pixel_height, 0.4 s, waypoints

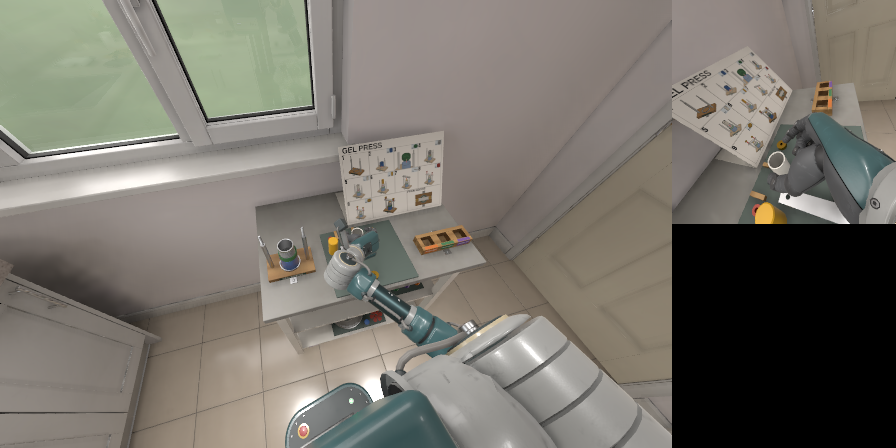R 68 598 449, -23 58 78, 96 1 27, 34, tips 15 13 124, 15 80 125, 6 44 74, -9 40 66, -21 39 59. Base. Head -26 51. Camera 736, 0 78 63, 100 0 0

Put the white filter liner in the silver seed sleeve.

R359232098501501500502t500499499i500502500m500500500r500500501l500500500 B500500500 E500500
